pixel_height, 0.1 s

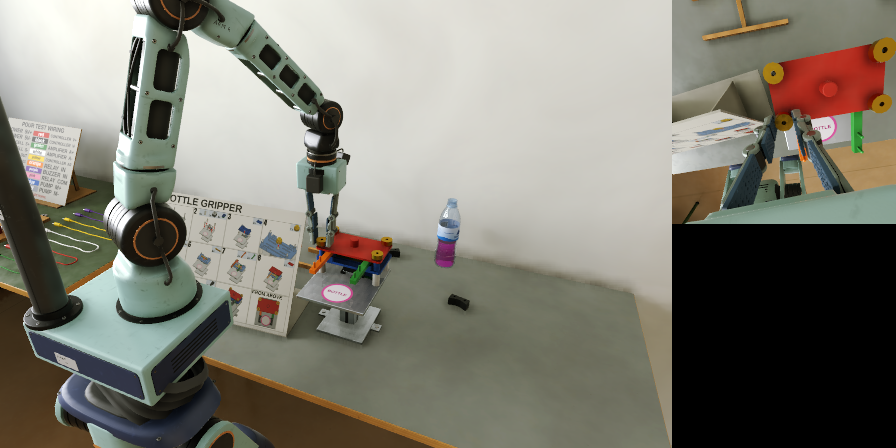R -31 505 913, -1 100 1, 94 1 -34, 26. Base. Camera 743, 0 46 89, 100 0 0

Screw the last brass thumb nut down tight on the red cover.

R321235236500543500489 B500500500
